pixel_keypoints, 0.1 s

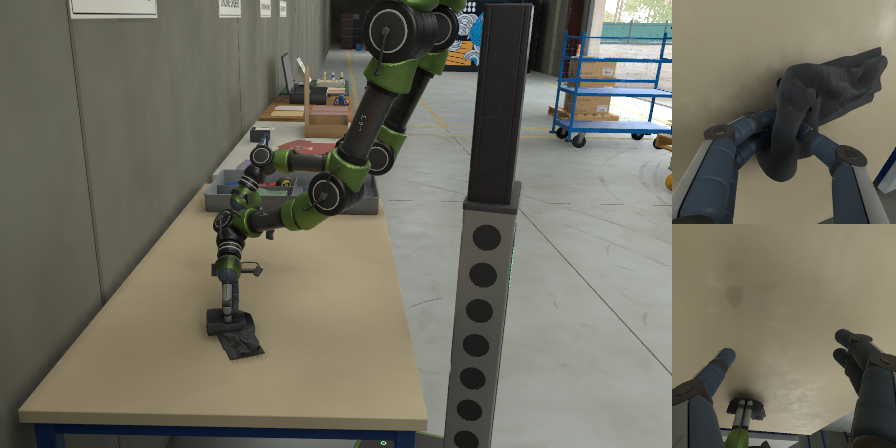R -258 40 1812, 9 99 11, 90 -13 41, 110, tips 0 -64 145, 12 63 147, -12 63 147. L -266 230 1504, 0 100 -2, 6 -2 -100, 12, tips 0 16 145, 12 -14 146, -12 -14 146. Base. Camera 1556, 2 -95 -32

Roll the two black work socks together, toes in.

R409459500390523499434514501t500499500i500500500m500500500 L393566502392639502393637494t500472485i500521491m500522491 B500500500
